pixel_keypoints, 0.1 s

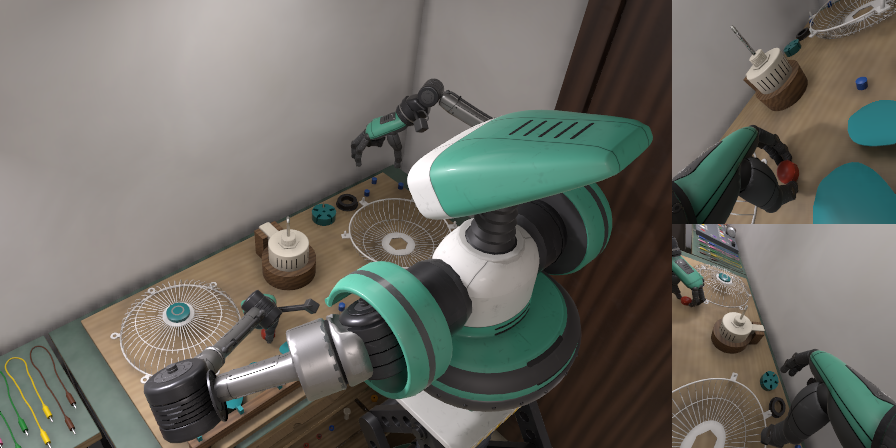R 102 -155 1526, -4 74 67, -99 -10 5, 82, tips 15 -3 124, 24 92 126, 6 96 125, -10 40 66, -22 39 60. L -154 244 1411, -4 75 66, 16 66 -74, 28, tips 15 -25 124, 24 -67 125, 6 -68 125, -10 -43 56, -22 -42 51. Base. Camera 1159, 4 -74 -67

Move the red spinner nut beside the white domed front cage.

R557356518567417520536416514t500513500i500489500m500488500r500500500l500500500 L430605500433670498431643502t500502500i500499500m500499500r499500500l500500500 B500500500
